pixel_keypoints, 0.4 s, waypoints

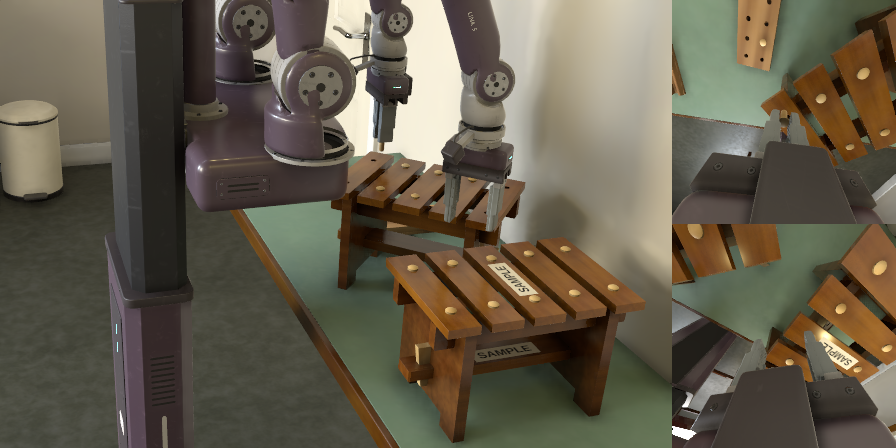R 210 -11 1454, -5 90 43, 91 22 -36, 56. L 90 -174 1797, -5 90 43, 33 42 -84, 14. Base. Camera 842, 5 -91 -42

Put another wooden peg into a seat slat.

R643380500610480500657495500 L542277491540371494536366487 B500500500
